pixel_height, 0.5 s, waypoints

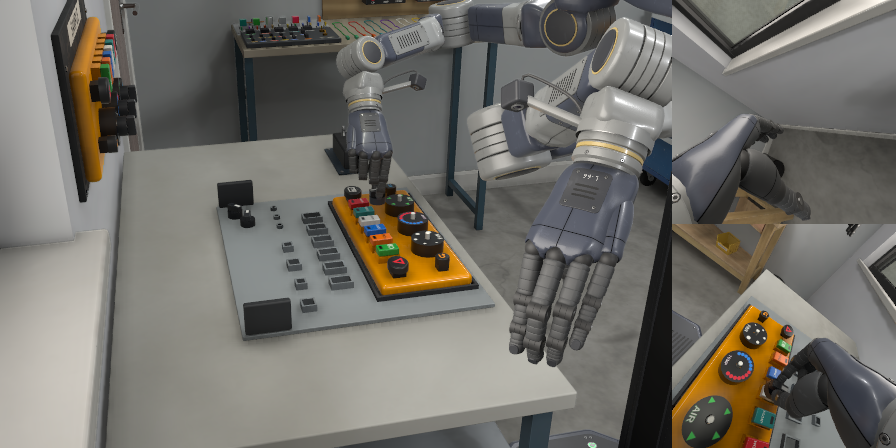R 68 564 1273, -1 100 0, 13 0 -99, 3, tips 15 33 125, 17 58 126, 7 45 63, -10 42 57, -22 41 51. L 191 390 599, 0 100 0, 58 0 82, 96, tips 15 12 123, 21 -106 124, 4 -106 125, -13 -107 122, -28 -104 102. Base. Camera 673, 0 45 90, 100 1 0

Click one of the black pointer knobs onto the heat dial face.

R413195098500490499497t501509498i501490497m500500500r499502499l500501500 L549312282 B500500500
